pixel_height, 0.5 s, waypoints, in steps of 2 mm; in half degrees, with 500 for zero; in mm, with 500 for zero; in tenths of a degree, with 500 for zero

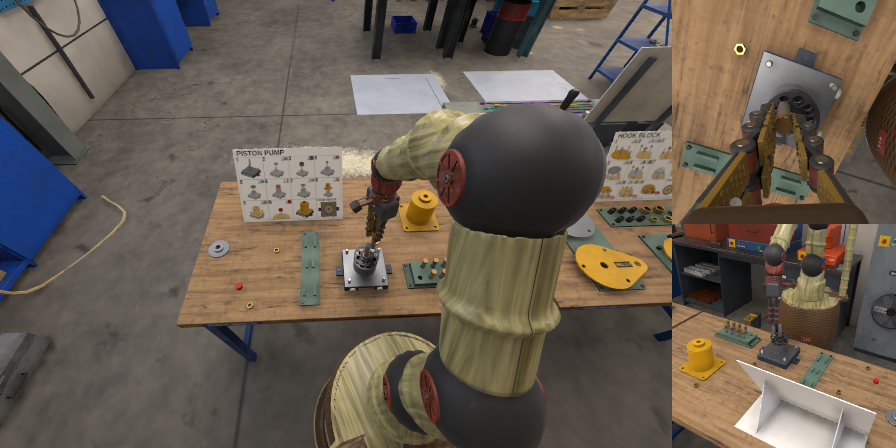R 126 684 488, 0 100 0, 42 0 -91, 17. Base. Camera 1734, 0 79 61, 100 0 0

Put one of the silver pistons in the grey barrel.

R375235518500500500493 B500500500
